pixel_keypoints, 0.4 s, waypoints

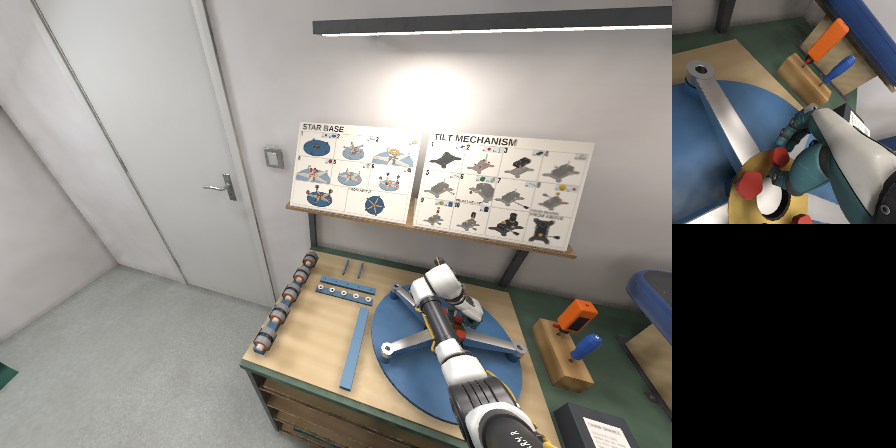R 404 314 773, -1 82 58, 99 8 -10, 29, tips 14 25 124, 24 69 125, 6 69 125, -10 40 66, -21 39 60. Base. Head -13 35. Camera 817, 0 -81 -58

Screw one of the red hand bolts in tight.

R635607498619649477625634520t499499500i499501500m500500500r500500500l499500499 B500500500
